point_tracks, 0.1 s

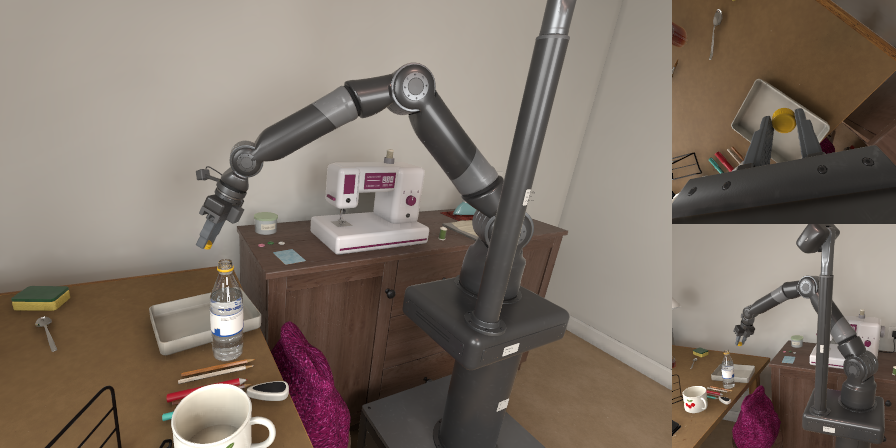R -312 40 851, -49 84 23, 15 -18 97, 30. Camera 516, 7 -95 -32
0: (226.4, 196.9, 0.824)
1: (200.0, 242.0, 0.827)
2: (210.5, 237.3, 0.876)

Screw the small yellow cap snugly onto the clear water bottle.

0: (234.4, 185.2, 0.788)
1: (207.3, 230.0, 0.802)
2: (211.3, 228.3, 0.823)
